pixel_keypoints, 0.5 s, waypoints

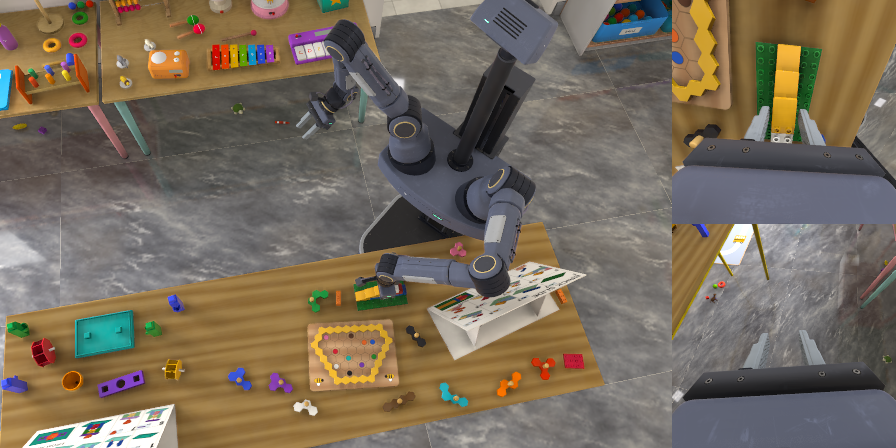R -117 -334 1935, -67 56 48, -44 -83 36, 42. L 156 221 1834, -2 40 91, -15 -91 40, 42. Base. Camera 2579, 2 -41 -91

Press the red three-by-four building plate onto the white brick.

R489326500470369500463350500 L554574473547578475552604475 B500500500
